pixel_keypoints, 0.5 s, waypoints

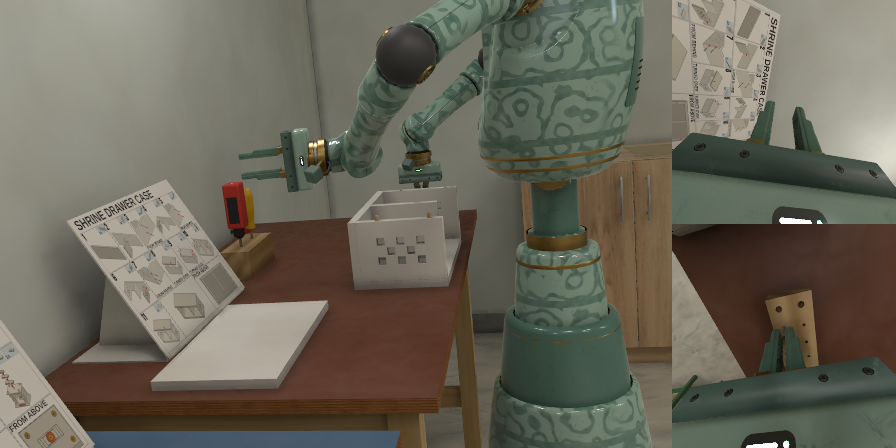R 235 -44 2150, 12 97 21, -97 7 23, 6. L -166 -109 1497, -99 10 10, -12 -97 -20, 26. Base. Camera 1297, -11 -97 -21

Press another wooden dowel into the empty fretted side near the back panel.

R566365452574433453566434452 L474401500409394500413430500 B500500500
